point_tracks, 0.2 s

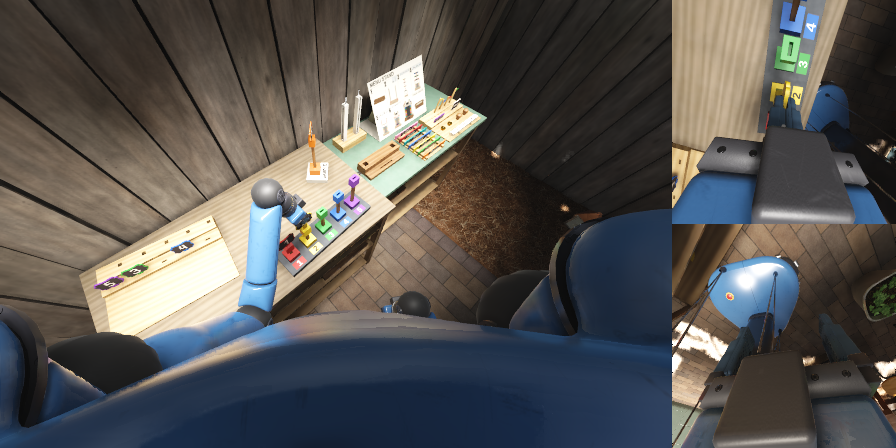R 186 306 736, 0 47 88, 99 -12 7, 94. L -110 -19 746, 24 24 94, 70 63 -33, 4. Base. Camera 1648, 0 -48 -88
0: (401.1, 311.5, 0.630)
1: (374.5, 318.6, 0.732)
2: (408.3, 313.5, 0.740)
10: (286.1, 206.3, 0.633)
11: (304.4, 219.7, 0.742)
12: (299.6, 215.2, 0.750)
base: (0.000, 0.000, 0.000)

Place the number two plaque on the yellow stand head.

0: (401.1, 311.5, 0.630)
1: (374.6, 318.6, 0.732)
2: (408.3, 313.4, 0.740)
10: (285.9, 207.0, 0.637)
11: (303.7, 219.8, 0.747)
12: (299.7, 216.1, 0.754)
